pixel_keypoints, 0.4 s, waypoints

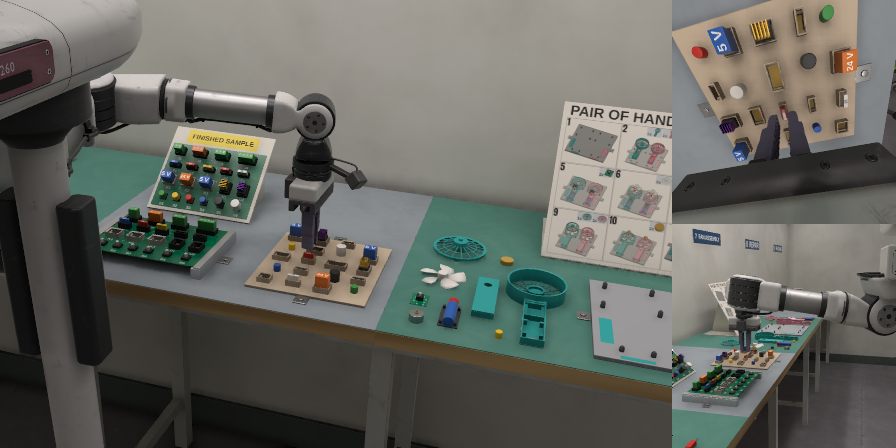R -46 27 1320, -6 91 41, -27 38 -88, 13. Camera 1427, 5 -91 -41

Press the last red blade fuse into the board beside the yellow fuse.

R476431501476519501470530501
